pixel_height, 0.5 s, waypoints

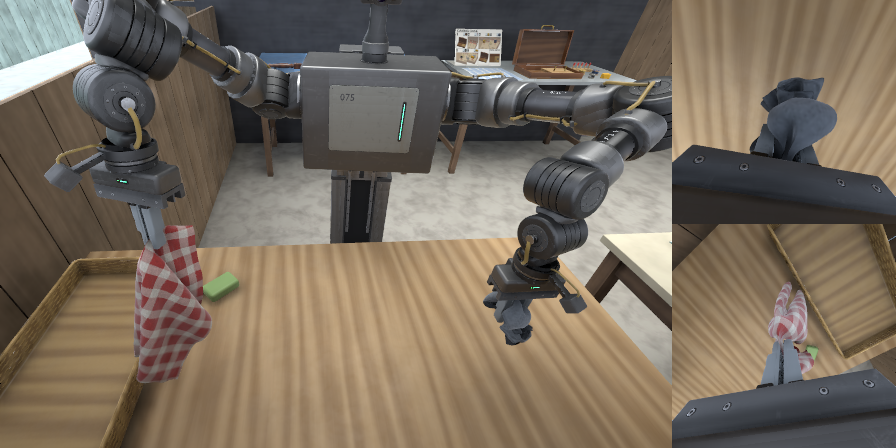R -273 343 398, -2 99 -12, -96 2 27, 3. L 353 536 416, 0 100 0, -100 0 -9, 20. Base. Camera 683, 2 61 79, 100 -3 0

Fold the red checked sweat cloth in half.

R233227339510425505503 L506314147500500500491 B500500500
